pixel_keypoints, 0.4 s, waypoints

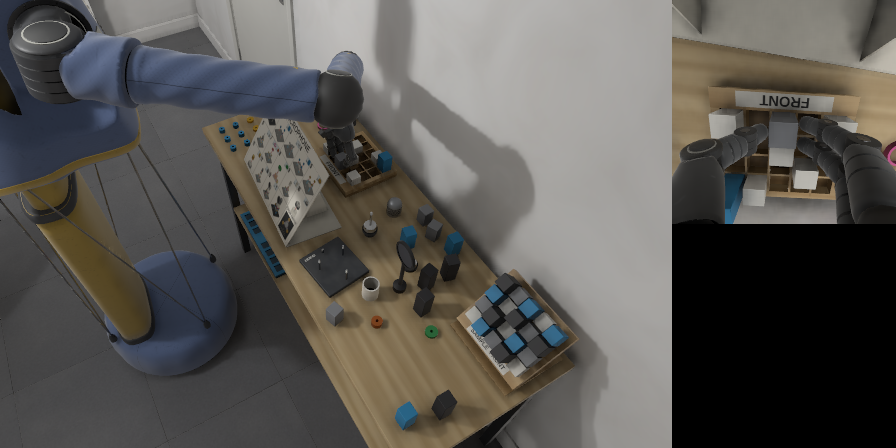R 19 -232 1718, 0 60 80, -49 -69 53, 39, tips 0 -33 176, 15 29 178, -15 29 178. Base. Camera 1296, 0 -61 -79

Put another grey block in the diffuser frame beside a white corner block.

R507350483512401482501381486t500495500i500507500m500507500 B500500500
